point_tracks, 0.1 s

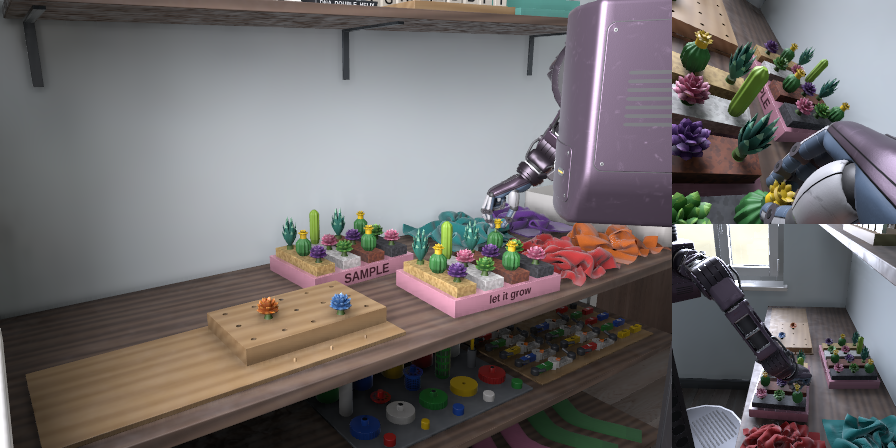R 371 -2 1261, -8 97 22, -98 -12 17, 10, tips 13 29 104, 20 52 106, 5 52 105, -8 35 50, -18 34 45. Base. Camera 1227, -2 -97 -26
0: (505.4, 170.1, 1.234)
1: (504.5, 223.1, 1.258)
2: (490.9, 221.6, 1.263)
3: (0.013, 0.029, 0.104)
4: (0.020, 0.052, 0.106)
5: (0.005, 0.052, 0.105)
6: (-0.008, 0.035, 0.050)
7: (-0.018, 0.034, 0.045)
base: (0.000, 0.000, 0.000)

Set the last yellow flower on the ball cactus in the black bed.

0: (504.2, 171.6, 1.238)
1: (501.0, 224.3, 1.261)
2: (492.0, 223.2, 1.265)
3: (0.014, 0.033, 0.103)
4: (0.020, 0.049, 0.105)
5: (0.005, 0.049, 0.104)
7: (-0.017, 0.033, 0.044)
